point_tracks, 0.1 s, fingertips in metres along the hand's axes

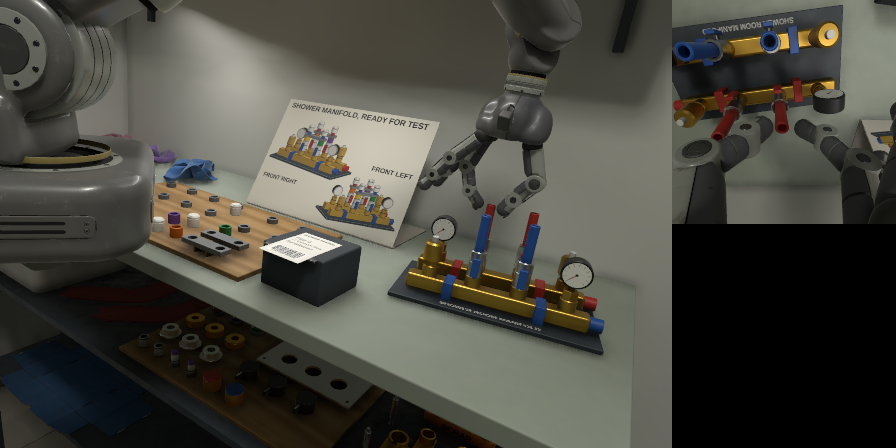R 265 -40 786, -17 93 33, -83 -31 47, 22, tips 0 -24 175, 30 112 167, 0 22 178, -30 111 168. Camera 330, 12 -95 -30
0: (511.3, 128.8, 0.747)
1: (503.1, 202.9, 0.776)
2: (478.7, 195.8, 0.796)
3 thumb: (0.000, -0.024, 0.175)
4 index: (0.030, 0.112, 0.167)
5 middle: (0.000, 0.022, 0.178)
6 ring: (-0.030, 0.111, 0.168)

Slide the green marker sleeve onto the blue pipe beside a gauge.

0: (498.7, 107.8, 0.743)
1: (495.7, 184.4, 0.768)
2: (462.1, 175.1, 0.796)
3 thumb: (0.000, -0.032, 0.176)
4 index: (0.030, 0.124, 0.158)
5 middle: (0.000, 0.030, 0.179)
6 ring: (-0.030, 0.123, 0.158)
